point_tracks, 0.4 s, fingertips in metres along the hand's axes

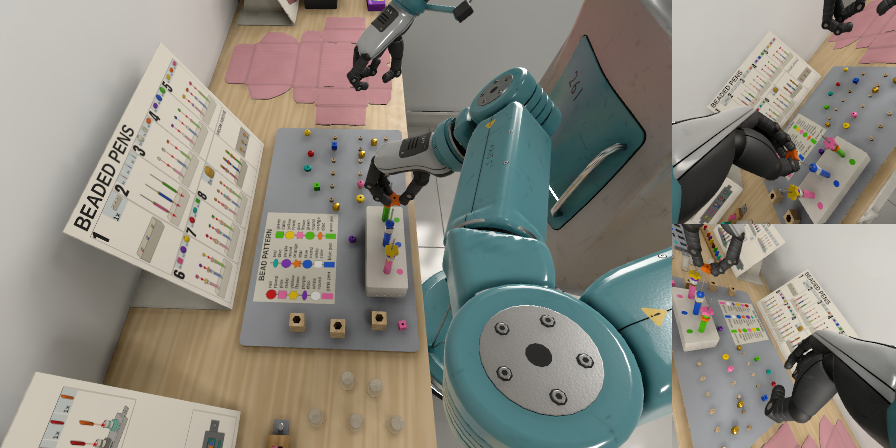R 72 -259 705, 0 55 84, -88 39 -26, 18, tips 17 24 107, 17 70 108, 7 43 74. L 91 -44 577, 1 55 83, 96 23 -16, 10, tips 15 -33 125, 24 -58 125, 6 -57 126. Base. Camera 660, -1 -55 -84
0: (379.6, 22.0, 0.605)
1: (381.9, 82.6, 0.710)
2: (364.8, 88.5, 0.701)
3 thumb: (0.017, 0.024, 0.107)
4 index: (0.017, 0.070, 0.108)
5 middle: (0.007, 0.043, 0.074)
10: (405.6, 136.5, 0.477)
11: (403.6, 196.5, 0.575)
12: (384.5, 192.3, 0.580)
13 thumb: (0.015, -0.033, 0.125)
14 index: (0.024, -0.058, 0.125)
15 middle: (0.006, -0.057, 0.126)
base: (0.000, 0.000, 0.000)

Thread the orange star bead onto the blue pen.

3 thumb: (0.017, 0.023, 0.106)
10: (404.7, 146.9, 0.494)
11: (399.7, 203.2, 0.592)
12: (387.4, 199.8, 0.596)
13 thumb: (0.015, -0.039, 0.124)
14 index: (0.023, -0.057, 0.125)
15 middle: (0.006, -0.054, 0.125)
